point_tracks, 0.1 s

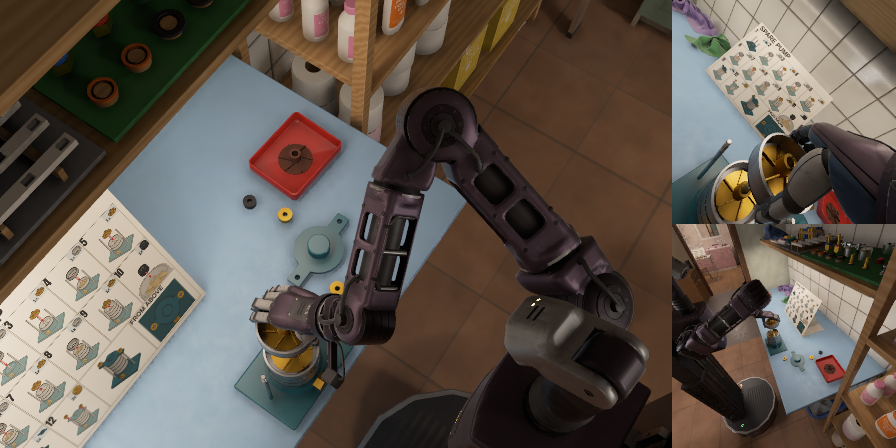R -70 160 1129, -8 37 92, -91 -40 9, 81, tips 12 -2 105, 18 95 100, 3 94 102, -10 91 101, -24 90 84. Base. Camera 1305, 1 -41 -91
0: (289.8, 308.3, 1.018)
1: (318.7, 343.6, 1.124)
2: (257.8, 316.1, 1.133)
3: (0.012, -0.002, 0.105)
4: (0.018, 0.095, 0.100)
5: (0.003, 0.094, 0.102)
6: (-0.010, 0.091, 0.101)
7: (-0.024, 0.090, 0.084)
base: (0.000, 0.000, 0.000)

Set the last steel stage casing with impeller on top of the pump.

0: (293.1, 317.6, 1.019)
1: (318.3, 350.6, 1.126)
2: (264.5, 326.5, 1.133)
3: (0.011, 0.028, 0.104)
4: (0.017, 0.080, 0.103)
5: (0.004, 0.081, 0.104)
6: (-0.008, 0.087, 0.102)
7: (-0.023, 0.090, 0.084)
